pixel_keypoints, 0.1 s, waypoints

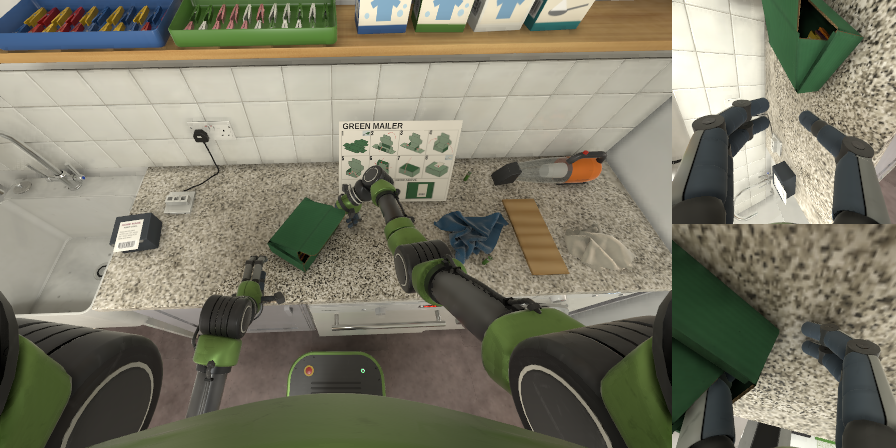R 22 -3 1003, -17 54 83, 96 -10 26, 36, tips 0 -26 145, 12 27 146, -12 27 146. L -203 120 744, 1 -51 86, -1 86 51, 32, tips 0 26 146, 12 -24 147, -12 -24 147. Base. Head 0 60. Camera 895, 0 -50 -87

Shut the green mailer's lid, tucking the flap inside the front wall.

R528479481513507484524506481t500502500i500500500m500501500 L412614501426577503423551498t500500500i500499500m500500500 B500500500 E497500
